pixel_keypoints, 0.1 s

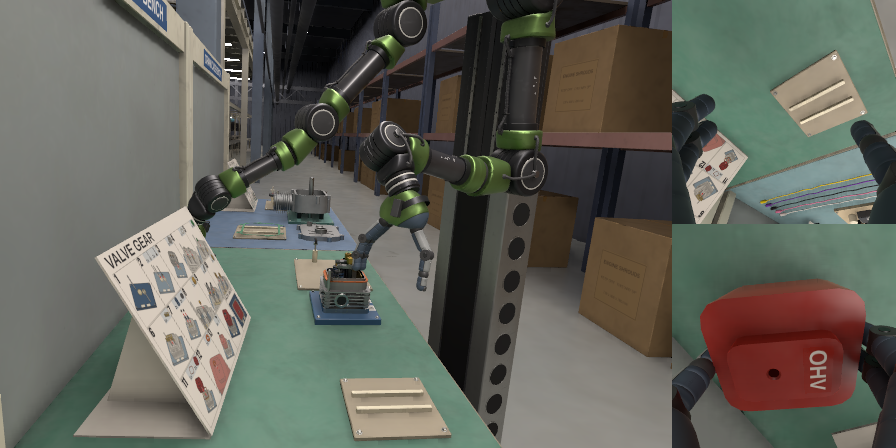R -402 133 1213, -6 98 19, 97 10 -23, 97, tips 0 -56 145, 12 58 147, -12 58 147. L 98 88 811, -23 97 6, 82 23 -52, 111, tips 0 65 146, 12 -63 147, -12 -63 147. Base. Camera 437, 6 -98 -19

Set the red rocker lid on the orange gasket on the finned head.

R353498497337558495370564498t500524500i500478501m500480501 Lt500500500i500500500m500500500 B500500500
